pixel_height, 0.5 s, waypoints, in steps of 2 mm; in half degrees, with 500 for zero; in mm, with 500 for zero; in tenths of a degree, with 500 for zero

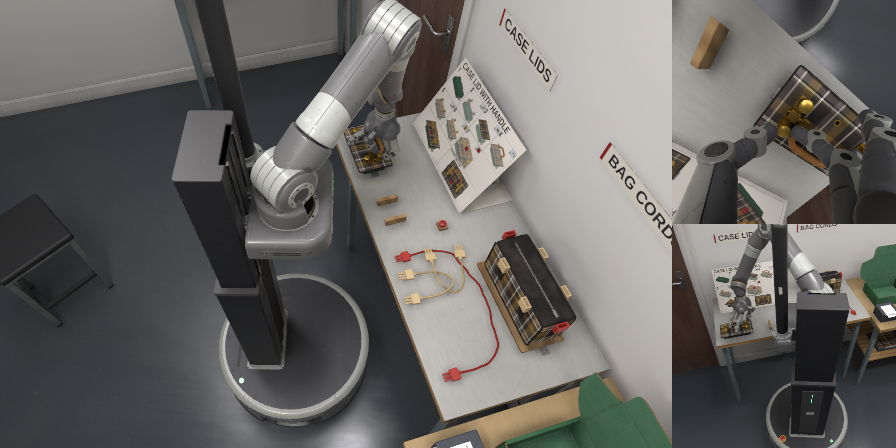R 140 1268 1111, 0 100 0, -77 0 63, 19, tips 0 -22 175, 30 104 172, 0 20 178, -30 102 173. Base. Camera 2164, -1 84 54, 100 1 0

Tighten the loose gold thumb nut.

R379151448500495500495t500503501i500521485m500495500r500522484 B500500500
